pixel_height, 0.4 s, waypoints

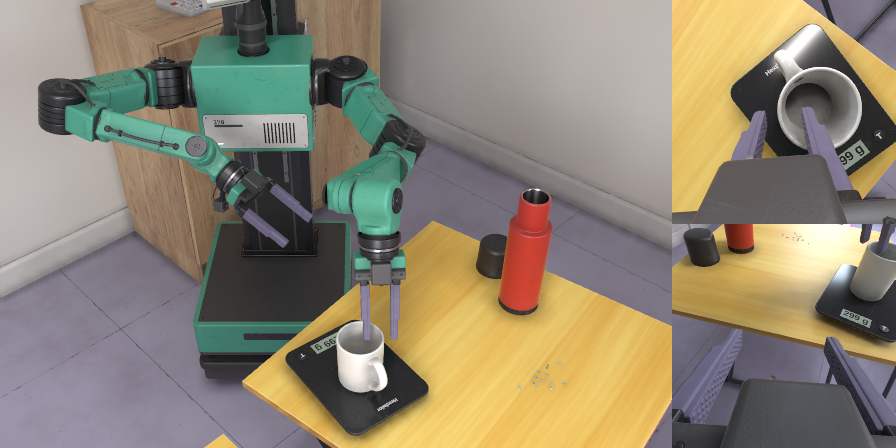R -103 879 1154, 76 48 -43, -49 0 -87, 80. L 53 890 878, 1 94 -35, -100 0 -3, 34. Camera 1008, -1 60 80, 100 2 0

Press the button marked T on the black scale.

R293227128 L357302143503506499487
